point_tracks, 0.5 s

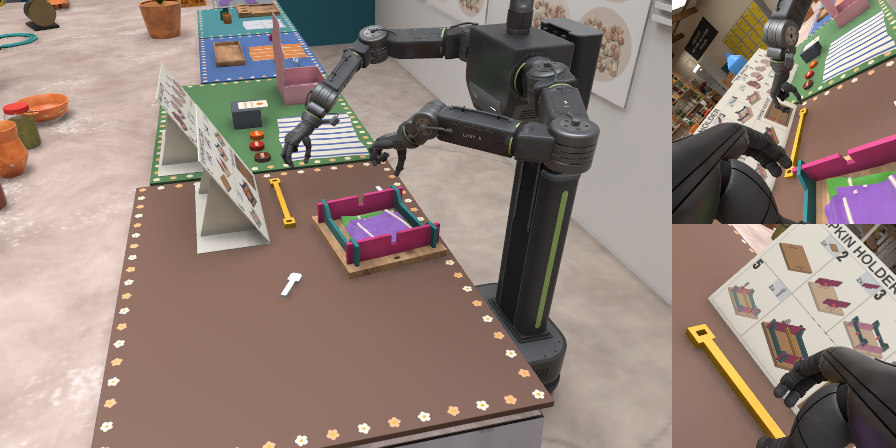R -112 -185 1708, 1 87 49, -87 24 -42, 35, tips 12 16 104, 20 63 105, 5 63 105, -9 33 55, -18 33 50. L 126 -143 1422, -11 78 61, 74 48 -47, 50, tips 13 -8 104, 20 -70 105, 5 -71 105, -8 -33 56, -18 -33 50. Base. Camera 851, -2 -85 -52
0: (295.8, 122.1, 1.649)
1: (305.7, 158.9, 1.720)
2: (289.1, 162.5, 1.697)
3: (0.012, 0.016, 0.104)
4: (0.020, 0.063, 0.105)
5: (0.005, 0.063, 0.105)
6: (-0.009, 0.033, 0.055)
7: (-0.018, 0.033, 0.050)
10: (394.5, 122.3, 1.349)
11: (397.0, 171.5, 1.406)
12: (375.1, 159.3, 1.439)
13: (0.013, -0.008, 0.104)
14: (0.020, -0.070, 0.105)
15: (0.005, -0.071, 0.105)
16: (-0.008, -0.033, 0.056)
17: (-0.018, -0.033, 0.050)
base: (0.000, 0.000, 0.000)

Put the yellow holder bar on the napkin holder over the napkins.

0: (276.6, 153.5, 1.652)
1: (288.8, 189.0, 1.720)
2: (270.5, 191.5, 1.709)
3: (0.013, 0.015, 0.104)
5: (0.005, 0.063, 0.104)
7: (-0.018, 0.032, 0.050)
10: (394.7, 122.4, 1.347)
11: (397.2, 171.6, 1.405)
12: (375.3, 159.4, 1.438)
15: (0.005, -0.070, 0.105)
17: (-0.017, -0.033, 0.049)
